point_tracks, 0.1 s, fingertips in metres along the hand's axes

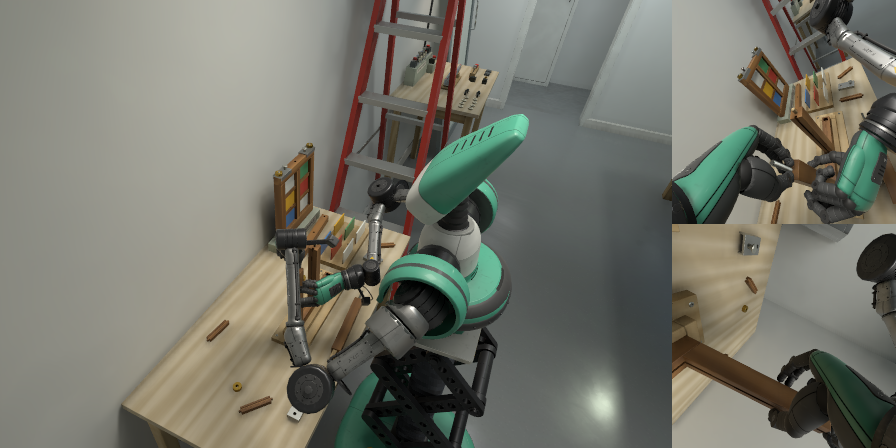R -111 195 1270, -89 -8 44, -41 54 -73, 38, tips 15 20 124, 24 73 125, 7 73 125, -10 40 66, -21 39 59. L -112 122 1212, -6 78 62, 10 63 -77, 3, tips 15 -39 124, 24 -57 125, 6 -56 125, -10 -41 60, -22 -40 55. Base. Camera 1158, 5 -78 -62
0: (333.7, 295.8, 1.217)
1: (301.9, 282.9, 1.291)
2: (292.5, 295.9, 1.248)
3 thumb: (0.015, 0.020, 0.124)
4 index: (0.024, 0.073, 0.125)
5 middle: (0.007, 0.073, 0.125)
6 ring: (-0.010, 0.040, 0.066)
7 little: (-0.021, 0.039, 0.059)
10: (295.1, 233.6, 1.138)
11: (295.2, 269.2, 1.204)
12: (294.9, 263.4, 1.221)
13 thumb: (0.015, -0.039, 0.124)
14 index: (0.024, -0.057, 0.125)
15 middle: (0.006, -0.056, 0.125)
16 ring: (-0.010, -0.041, 0.060)
17 little: (-0.022, -0.040, 0.055)
base: (0.000, 0.000, 0.000)

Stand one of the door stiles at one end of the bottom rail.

0: (333.8, 295.8, 1.217)
1: (301.9, 282.9, 1.291)
2: (292.5, 296.0, 1.249)
3 thumb: (0.015, 0.019, 0.124)
6 ring: (-0.010, 0.040, 0.065)
7 little: (-0.021, 0.039, 0.060)
10: (295.0, 233.7, 1.138)
11: (295.2, 269.8, 1.202)
12: (294.8, 263.0, 1.223)
13 thumb: (0.015, -0.034, 0.125)
14 index: (0.024, -0.059, 0.126)
15 middle: (0.006, -0.059, 0.126)
16 ring: (-0.010, -0.041, 0.066)
17 little: (-0.021, -0.039, 0.059)
